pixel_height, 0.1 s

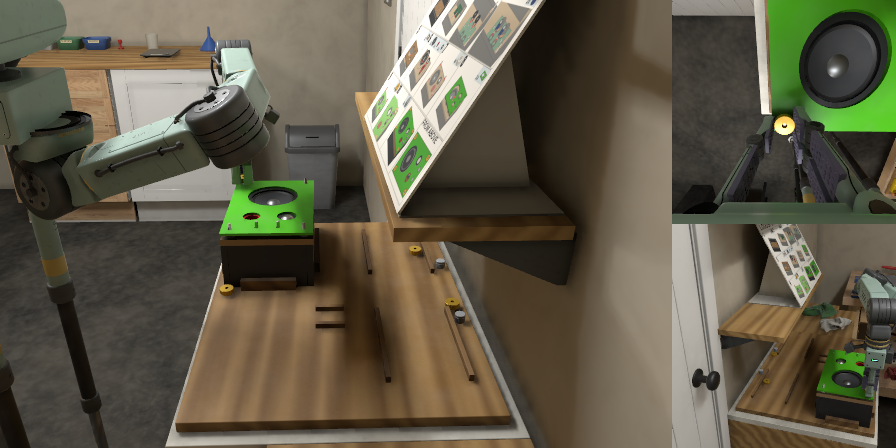R -202 432 1146, 0 100 0, 3 0 -100, 23. Base. Camera 590, 0 44 90, 100 0 0

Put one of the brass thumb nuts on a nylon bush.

R242172157499509500477 B500500500
